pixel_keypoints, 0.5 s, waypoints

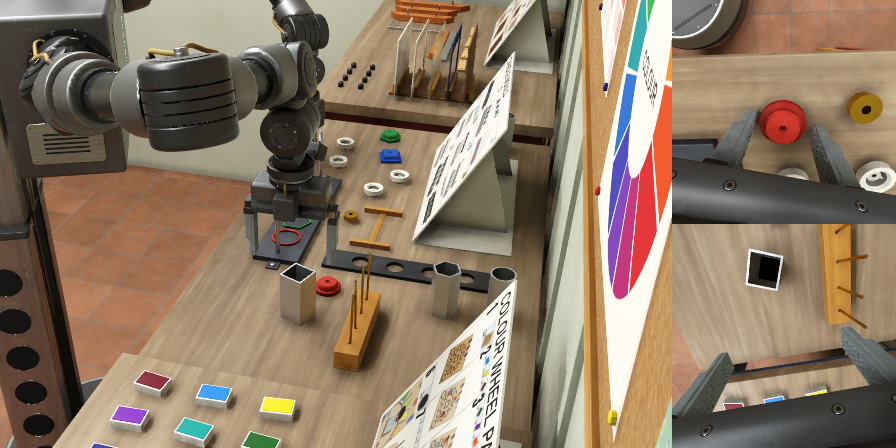R -67 40 1234, -2 85 52, 98 12 -16, 110. L -74 -162 1873, -2 86 52, 49 -44 75, 56. Base. Camera 860, 2 -85 -52

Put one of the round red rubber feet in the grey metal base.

R455434500 L467322499472390491464399507
